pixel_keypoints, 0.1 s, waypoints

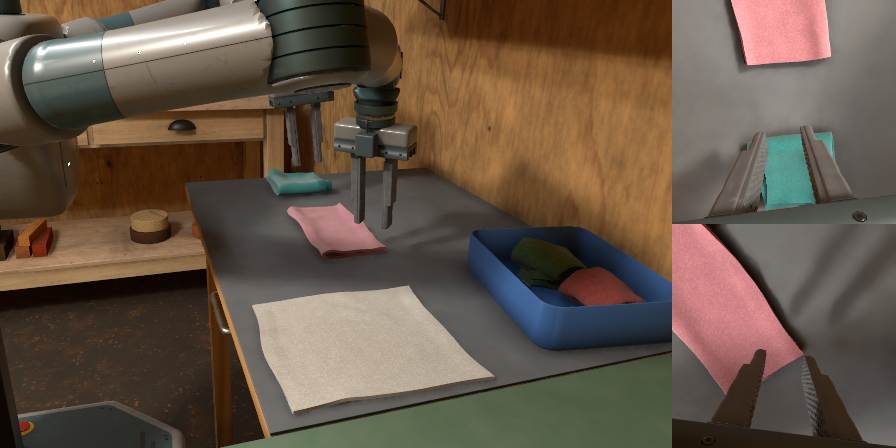R 64 -11 996, 0 91 42, 90 18 -40, 40. L -62 -143 1242, 8 92 39, -94 19 -27, 37. Base. Camera 1203, 3 -94 -35

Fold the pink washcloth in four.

R534392498517485503544499492 L447310512444396515469387513 B500500500
